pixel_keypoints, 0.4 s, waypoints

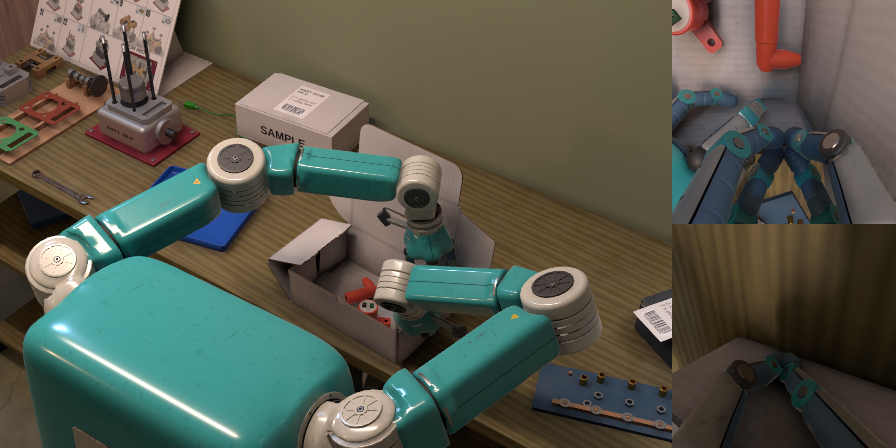R 164 179 1750, 31 38 87, -93 30 20, 16, tips 0 -7 125, 4 0 127, 0 23 122, -23 0 122. L 169 94 1733, 17 74 65, -12 -64 76, 5, tips 0 9 124, 9 0 123, 0 -9 124, -9 0 123. Base. Camera 1296, -1 -76 -64

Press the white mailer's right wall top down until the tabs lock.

R573622505599653503587659502t500510495i488500494m500497500r500500500 L588503501596574499597586502t500500500i499500500r500500500 B500500500
